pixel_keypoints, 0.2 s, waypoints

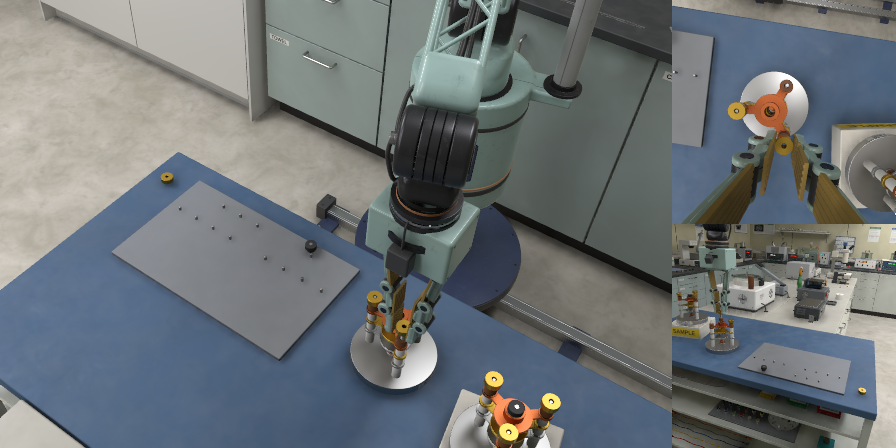R 101 142 1127, -4 68 73, 83 42 -36, 22. Base. Camera 1939, 4 -69 -73

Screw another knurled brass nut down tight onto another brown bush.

R576567503561640499573650506 B500500500
